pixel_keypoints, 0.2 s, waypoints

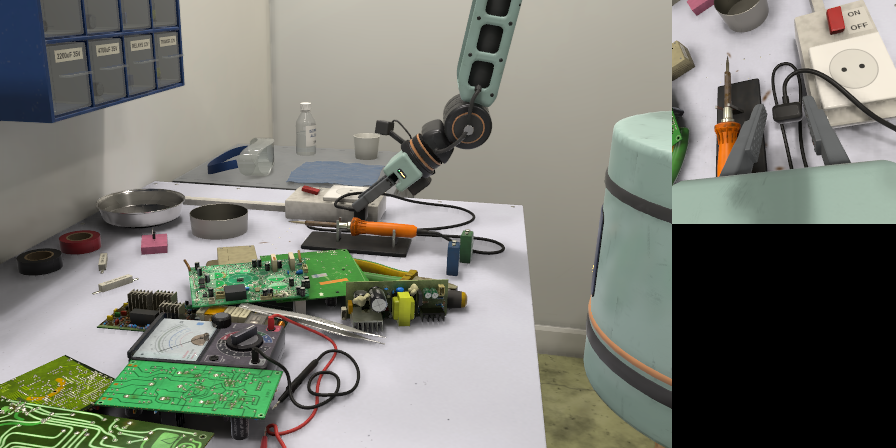R 37 -34 1185, -74 56 37, 23 -30 92, 41. Camera 388, 0 -95 -31

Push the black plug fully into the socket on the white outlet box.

R571424506516489522519483491
